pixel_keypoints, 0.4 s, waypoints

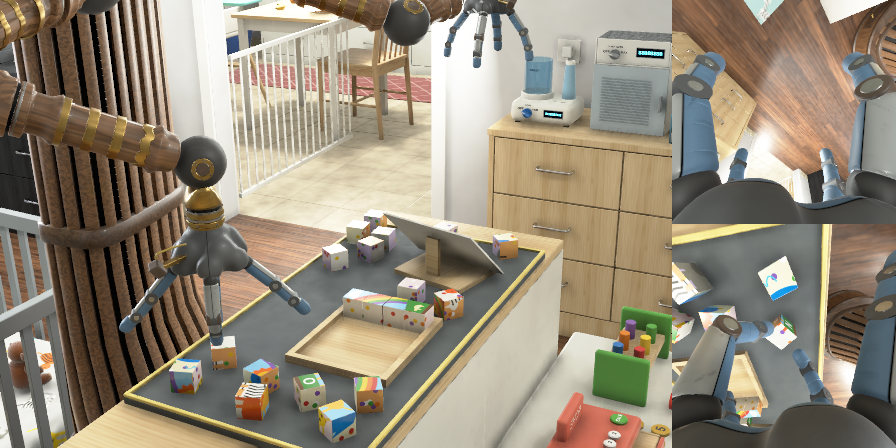R -197 167 1529, 4 93 37, -13 -36 92, 47, tips 0 -33 179, 144 0 159, 0 33 179, -146 0 158. L 403 -453 2464, 4 93 37, -39 36 -85, 195, tips 0 110 179, 110 0 179, 0 -110 179, -110 0 179. Base. Camera 801, -4 -93 -37

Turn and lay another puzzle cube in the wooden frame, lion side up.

R377575507382687509381660506t500504500i503500498m500496500r500500500 L651176500639257500659232500 B500500500
